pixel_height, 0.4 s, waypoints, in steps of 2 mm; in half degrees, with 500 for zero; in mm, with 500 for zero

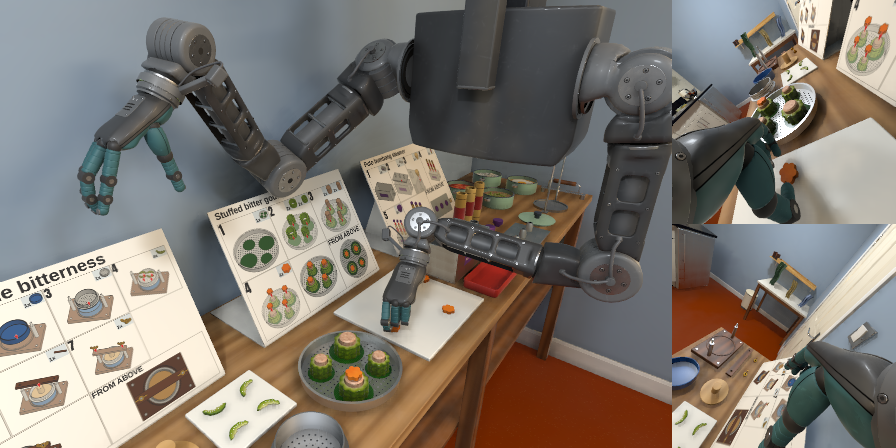R -278 203 574, 0 100 0, -63 0 -77, 96, tips 15 -12 123, 21 106 124, 4 106 125, -13 107 122. L 128 565 757, 0 100 0, 46 0 89, 26, tips 16 -18 107, 16 -75 108, 6 -43 74, -10 -41 66. Camera 1427, 0 40 92, 100 0 0

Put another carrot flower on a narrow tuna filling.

R141193612t500500500i500500500r500500500 L393327426500500500501t500501500i500500500m500500500r500500499
